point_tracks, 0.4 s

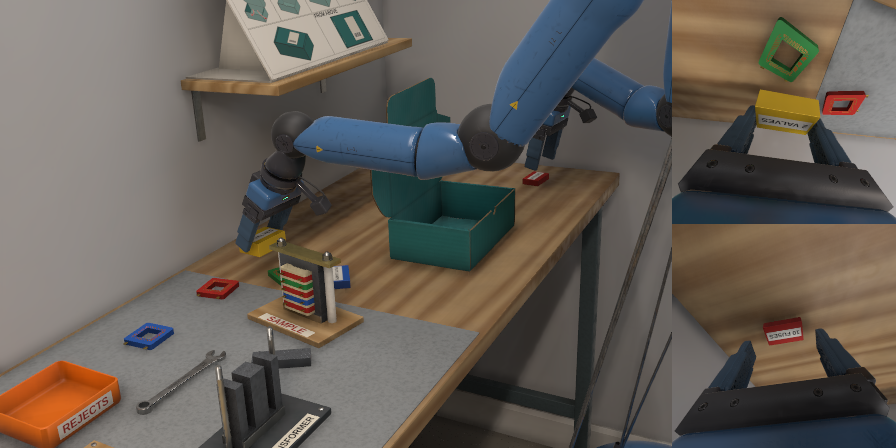R 459 -148 1806, -10 88 47, -60 32 -73, 83. L -136 19 1433, -31 73 61, -63 33 -71, 70. Base. Camera 595, -7 -93 -36
0: (551.9, 106.7, 1.750)
1: (549.1, 151.3, 1.844)
2: (530.0, 163.4, 1.769)
10: (276.5, 182.5, 1.360)
11: (241.0, 242.5, 1.402)
12: (275.9, 225.5, 1.465)
base: (0.000, 0.000, 0.000)

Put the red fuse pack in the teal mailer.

0: (551.9, 106.6, 1.750)
1: (549.1, 151.2, 1.844)
2: (530.0, 163.3, 1.768)
10: (319.6, 173.0, 1.309)
11: (286.4, 238.7, 1.347)
12: (314.8, 219.9, 1.411)
